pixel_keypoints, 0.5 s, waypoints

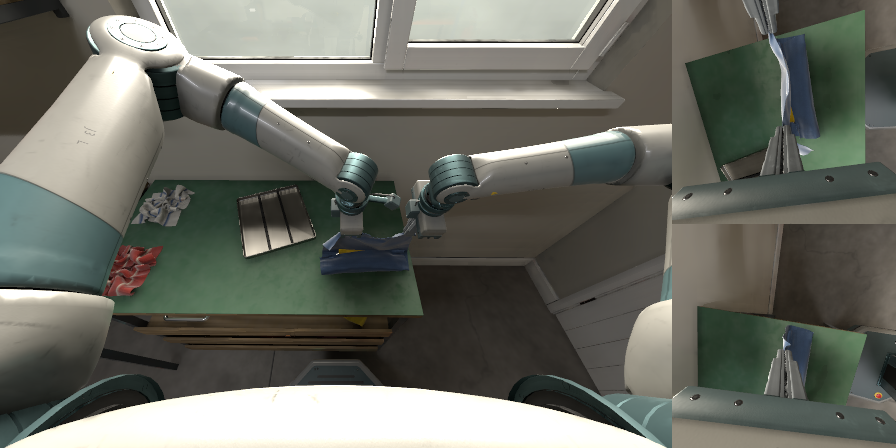R 209 21 641, 0 39 92, -1 92 -39, 1. L 34 18 641, 0 38 92, -1 92 -38, 2. Base. Head 0 52. Camera 691, 0 -61 -79

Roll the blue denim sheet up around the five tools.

R588480493572505492572511497 L513479494511509497511504492 B500500500 E501500
